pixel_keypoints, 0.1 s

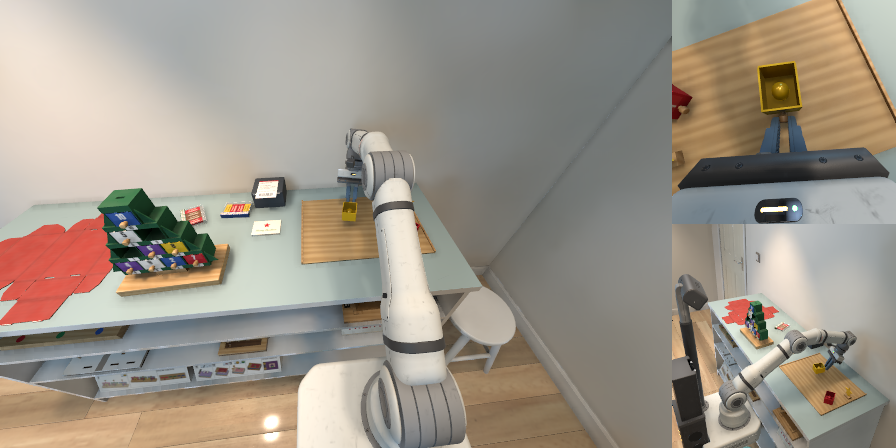R 55 -79 841, -8 96 26, -99 -12 12, 11. Base. Camera 584, 0 -72 -69

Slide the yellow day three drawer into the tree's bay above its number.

R512418441508469445503468447 B500500500
